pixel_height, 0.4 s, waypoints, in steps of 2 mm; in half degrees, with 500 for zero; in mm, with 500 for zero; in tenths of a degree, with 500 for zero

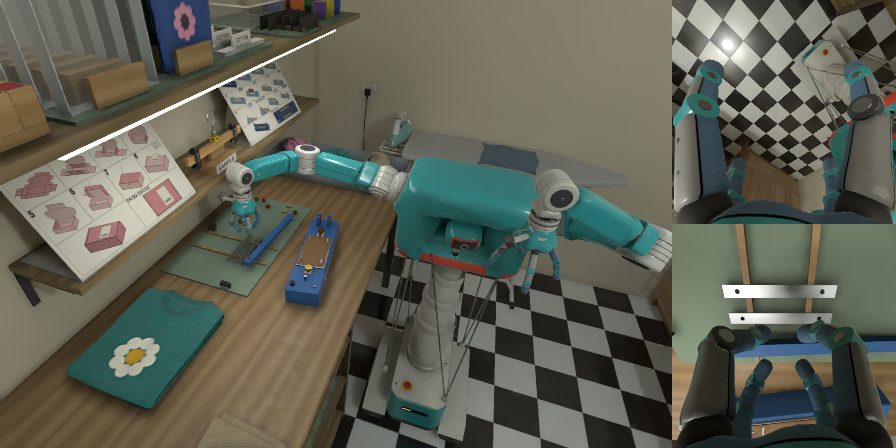R -288 837 1130, 0 100 2, 90 -1 44, 38, tips 0 -26 123, 26 0 123, 0 26 123, -26 0 123. L 467 609 694, 0 100 -1, -95 0 31, 126, tips 0 73 123, 73 0 123, 0 -73 123, -73 0 123. Base. Camera 1773, 2 58 81, 100 -4 0

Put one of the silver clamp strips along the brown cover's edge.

R239231454502500507501t500500500i500500500m500500500r500500501 L522267582 B500500500
